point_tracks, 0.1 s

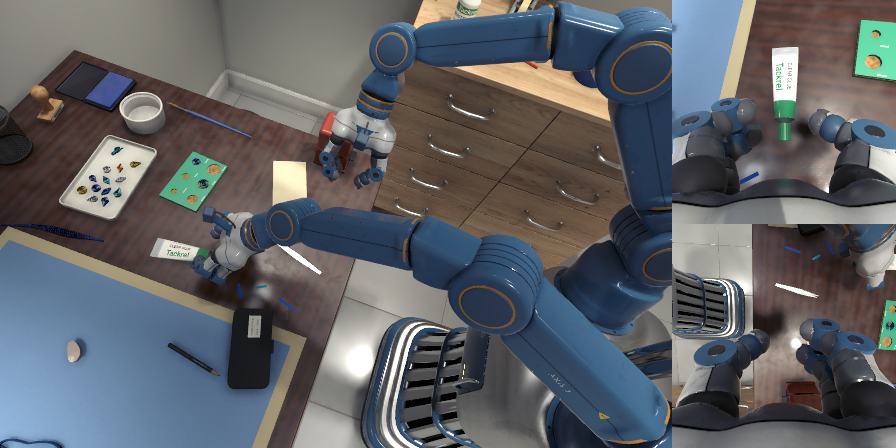R 23 -93 726, -31 78 54, -92 -38 2, 26, tips 0 -25 116, 15 24 118, -15 24 118. L -236 46 772, -79 23 57, 13 -84 53, 44, tips 0 34 108, 15 -33 110, -15 -33 110. Camera 783, 14 -47 -87
0: (372.2, 108.1, 0.662)
1: (359.9, 175.7, 0.726)
2: (336.0, 165.9, 0.727)
3: (0.000, -0.025, 0.116)
4: (0.015, 0.024, 0.118)
5: (-0.015, 0.024, 0.118)
10: (253.3, 233.7, 0.703)
11: (215.9, 233.0, 0.789)
12: (205.9, 262.5, 0.755)
13: (0.000, 0.034, 0.108)
14: (0.015, -0.033, 0.110)
15: (-0.015, -0.033, 0.110)

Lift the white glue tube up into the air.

0: (372.1, 108.3, 0.662)
1: (360.0, 175.9, 0.727)
2: (336.0, 166.1, 0.727)
10: (252.1, 234.4, 0.706)
11: (214.9, 233.6, 0.792)
12: (204.9, 263.1, 0.758)
14: (0.015, -0.032, 0.110)
15: (-0.015, -0.032, 0.110)
